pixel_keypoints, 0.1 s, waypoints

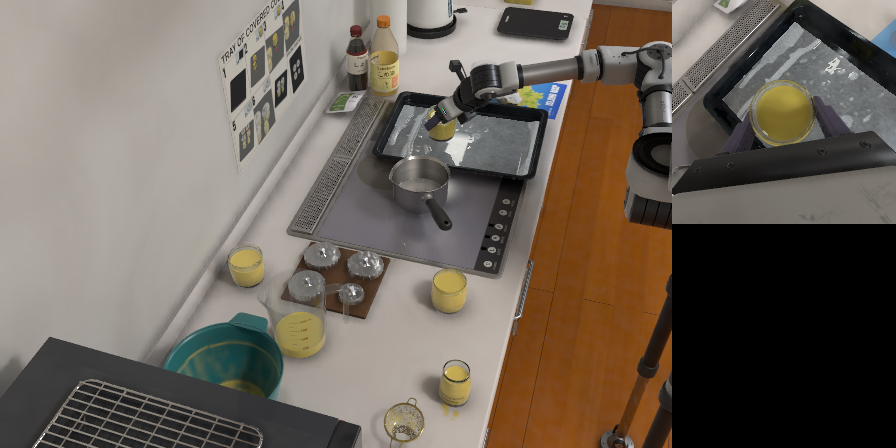R 267 -263 1901, -32 26 91, 81 -43 40, 74. Base. Camera 1196, -6 -74 -67

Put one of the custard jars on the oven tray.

R626324508591363508616343506 B500500500
